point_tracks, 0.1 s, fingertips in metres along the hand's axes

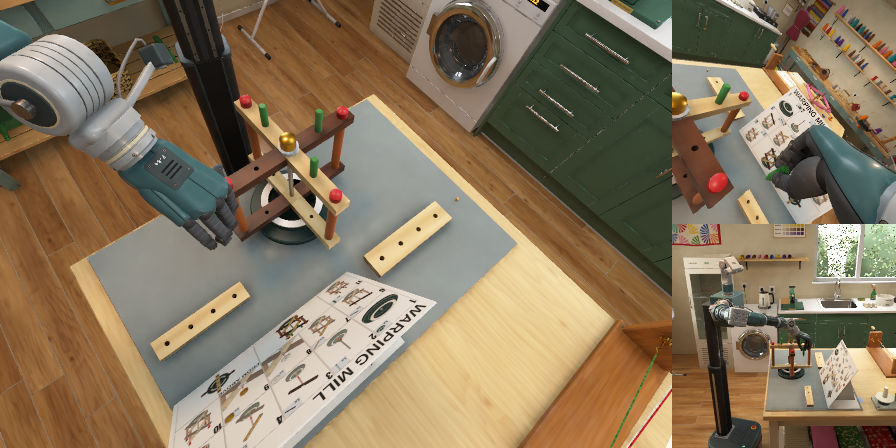R -170 -12 470, -4 45 89, 90 40 -17, 4, tips 16 37 125, 21 56 126, 4 55 126, -12 69 122, -28 71 109. Base. Camera 726, 9 -41 -91
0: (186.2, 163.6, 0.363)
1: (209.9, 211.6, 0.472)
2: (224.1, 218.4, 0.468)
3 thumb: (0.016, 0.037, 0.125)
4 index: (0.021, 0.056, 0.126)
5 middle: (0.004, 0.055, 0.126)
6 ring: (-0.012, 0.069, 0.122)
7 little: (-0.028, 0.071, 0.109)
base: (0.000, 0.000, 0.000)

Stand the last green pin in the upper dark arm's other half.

0: (198.3, 114.8, 0.357)
1: (221.6, 175.3, 0.466)
2: (233.2, 180.9, 0.462)
3 thumb: (0.015, 0.052, 0.120)
4 index: (0.020, 0.049, 0.123)
5 middle: (0.004, 0.048, 0.122)
